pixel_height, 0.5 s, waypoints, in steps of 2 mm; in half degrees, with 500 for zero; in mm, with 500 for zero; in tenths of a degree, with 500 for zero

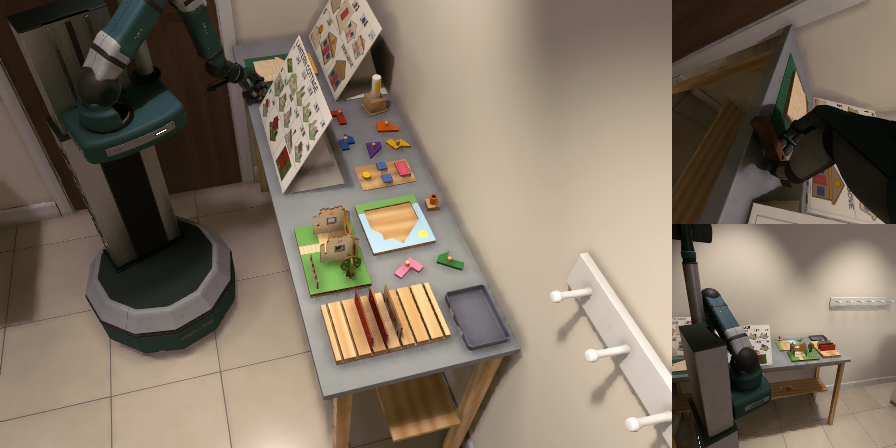R -245 1275 1682, 54 84 -7, 15 -1 99, 20, tips 15 29 124, 21 66 126, 5 63 125. Base. Camera 2072, 1 76 65, 100 -1 0

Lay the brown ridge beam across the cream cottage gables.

R260094398499500500489t500503501i500490501m500495500 B500500500
